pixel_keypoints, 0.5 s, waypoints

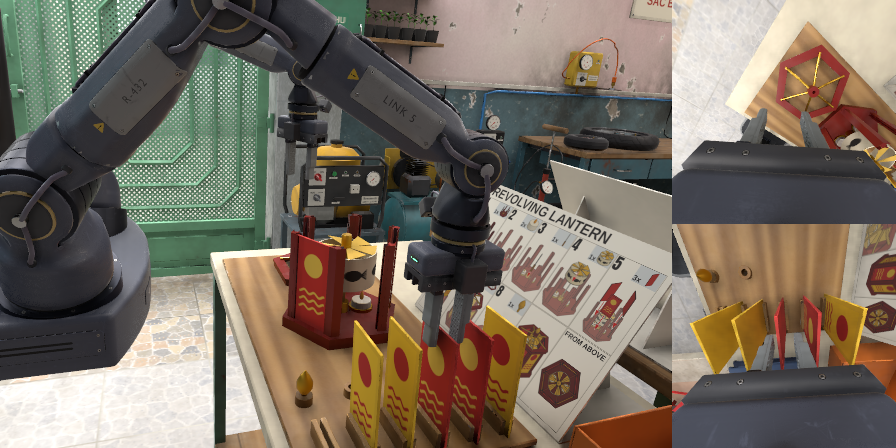R 138 140 664, -7 95 31, 94 -4 34, 28. L -82 -119 1180, -7 95 31, 79 25 -56, 48. Base. Camera 1251, 7 -95 -31

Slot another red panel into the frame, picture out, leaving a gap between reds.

R619536502599668509613665494 L466342500 B500500500
